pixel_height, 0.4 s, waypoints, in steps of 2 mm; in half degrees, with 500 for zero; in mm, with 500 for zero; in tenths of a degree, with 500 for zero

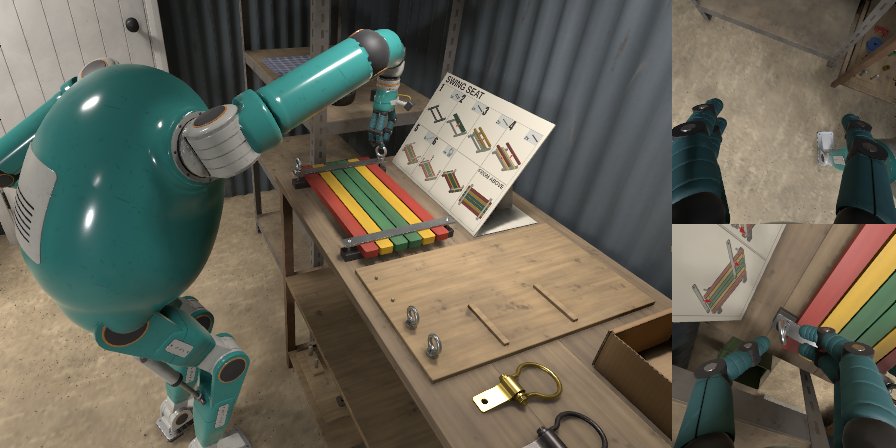R 148 513 1211, 0 100 1, -55 1 -83, 31, tips 0 -24 145, 12 24 147, -12 24 147. L -523 858 1259, 38 86 33, 66 0 -75, 126, tips 0 75 145, 12 -74 147, -12 -74 147. Base. Camera 1441, 2 55 83, 100 -3 0

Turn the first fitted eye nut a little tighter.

R365137469500438500500t500500500i500500500m500501500 L168224291 B500500500
